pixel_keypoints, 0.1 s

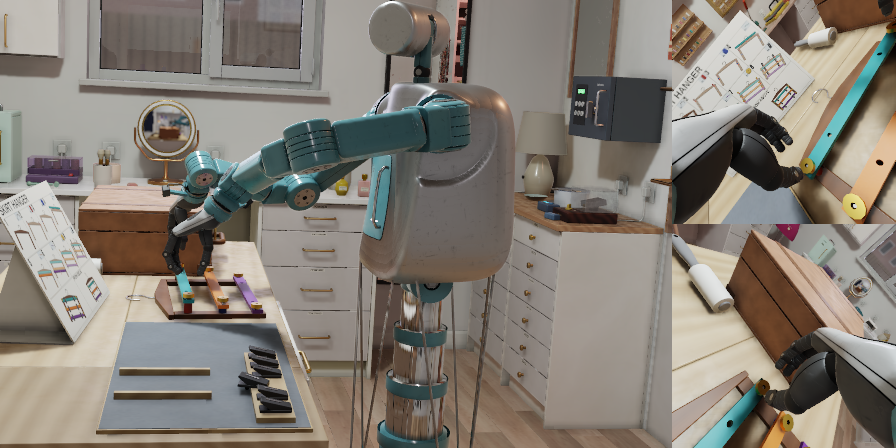R -390 47 2305, -6 99 15, -44 -16 88, 32, tips 15 24 124, 24 71 125, 6 71 125. L -316 97 2005, -6 99 15, 99 7 -11, 33, tips 15 -23 124, 24 -71 126, 6 -71 125. Base. Camera 530, 5 -99 -15

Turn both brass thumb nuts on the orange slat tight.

R345450499348524498341519501t500500500i500500500m500500500 L356478499368561499341559500t500500500i500501500m500500500 B500500500
